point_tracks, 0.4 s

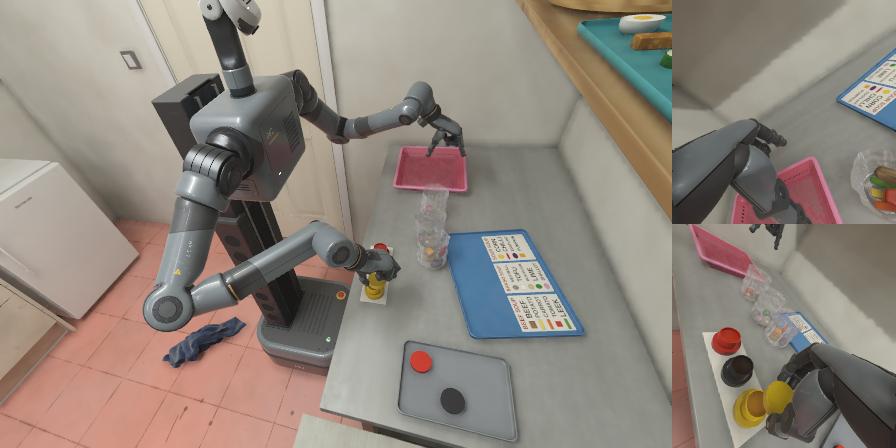R 112 146 826, 13 72 69, 93 -32 15, 44, tips 16 15 123, 26 75 125, 6 76 124, -13 42 57. L 382 -248 1046, 13 71 69, -99 4 15, 69, tips 17 13 122, 29 -101 125, 6 -44 75, -13 -40 66. Base. Camera 780, -13 -71 -69
0: (374.3, 247.6, 0.744)
1: (365.5, 280.7, 0.821)
2: (386.8, 272.5, 0.831)
3: (0.016, 0.015, 0.123)
4: (0.026, 0.075, 0.125)
5: (0.006, 0.076, 0.124)
6: (-0.013, 0.042, 0.057)
10: (450.3, 118.1, 0.963)
11: (432.3, 152.1, 1.052)
12: (459.2, 150.2, 1.039)
13: (0.017, 0.013, 0.122)
14: (0.029, -0.101, 0.125)
15: (0.006, -0.044, 0.075)
16: (-0.013, -0.040, 0.066)
base: (0.000, 0.000, 0.000)

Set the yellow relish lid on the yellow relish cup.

0: (373.6, 247.0, 0.746)
1: (367.3, 278.9, 0.825)
2: (383.6, 272.7, 0.833)
3: (0.018, 0.023, 0.123)
4: (0.026, 0.072, 0.124)
5: (0.006, 0.072, 0.124)
6: (-0.013, 0.041, 0.057)
10: (450.4, 118.2, 0.963)
11: (432.4, 152.2, 1.052)
12: (459.3, 150.3, 1.039)
14: (0.029, -0.105, 0.124)
